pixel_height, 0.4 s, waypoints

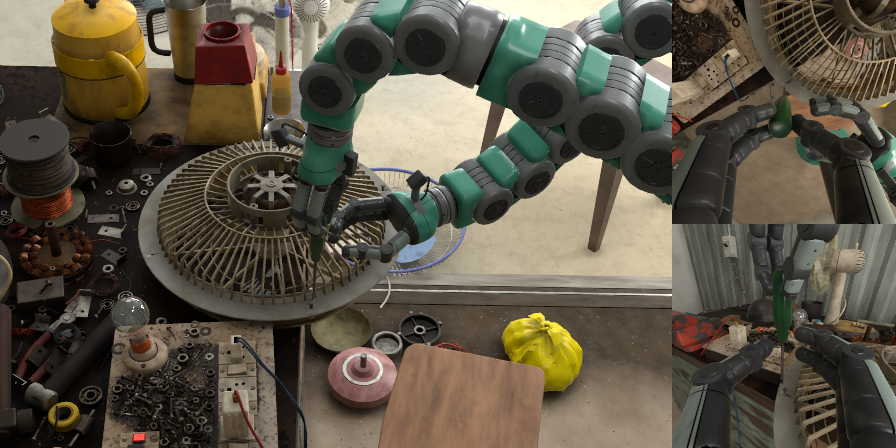R 39 979 1035, -87 0 -49, -48 -8 87, 21, tips 0 -19 146, 12 18 147, -12 19 147. L 3 920 1012, -6 100 -2, 52 5 85, 11, tips 0 14 145, 12 -16 146, -12 -13 146. Camera 1163, 2 67 74, 100 -3 0

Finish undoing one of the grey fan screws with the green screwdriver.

R350246173575494497491t500504499i500497499m500497499 L325234261499527500489t500474486i500523489m500519491
